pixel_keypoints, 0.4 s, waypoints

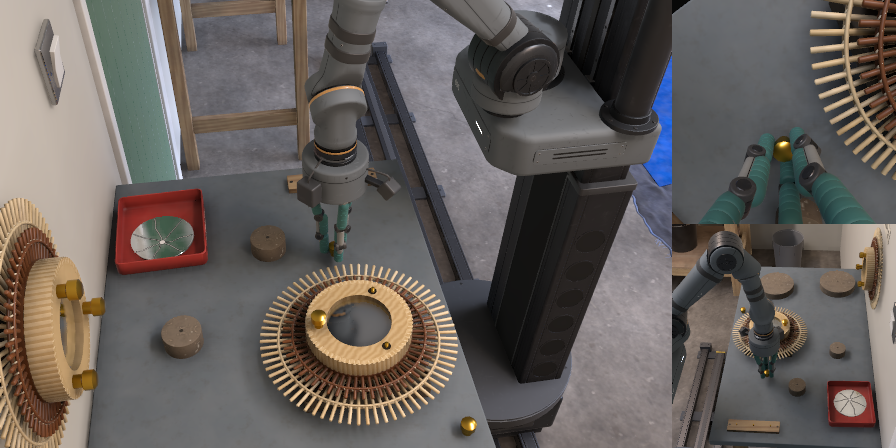R -2 38 1191, -1 72 69, 34 65 -68, 20. Camera 886, 0 -72 -69

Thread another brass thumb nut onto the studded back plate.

R501418456492499454509510466
